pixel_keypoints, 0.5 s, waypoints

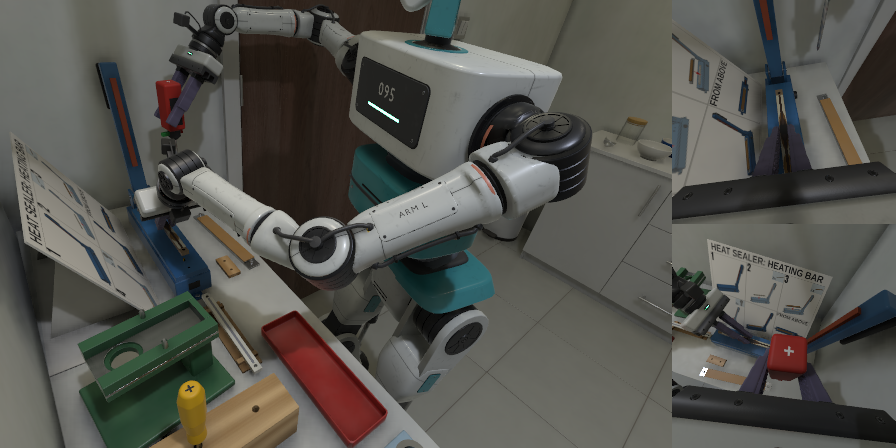R -395 -249 861, -49 87 2, -76 -43 49, 42. L -383 -5 828, -49 32 81, 77 -28 57, 15. Base. Camera 599, 12 -83 -55

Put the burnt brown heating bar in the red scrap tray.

R356272500338344502326334497 L398522366387545379378551387 B500500500
